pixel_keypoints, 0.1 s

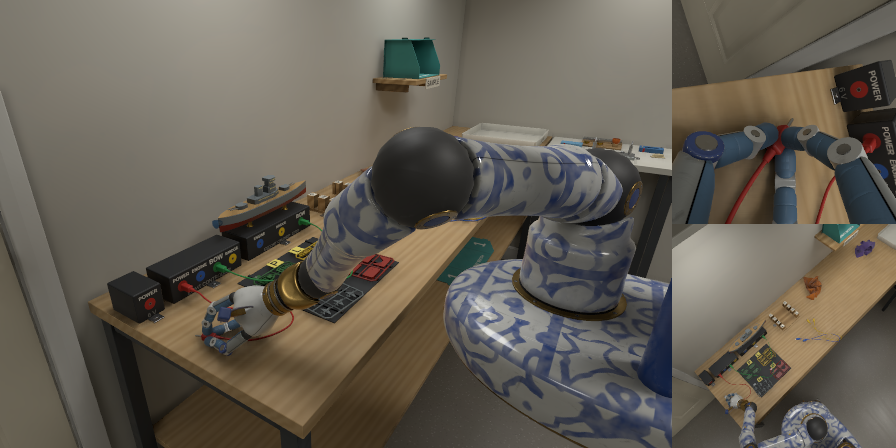R -228 200 776, -81 46 36, -12 -73 67, 7, tips 0 -14 145, 5 3 146, -12 8 146. Base. Camera 514, 0 -91 -41

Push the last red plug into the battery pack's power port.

R423616493374660499375646493t500506497i492494494m509493494 B500500500
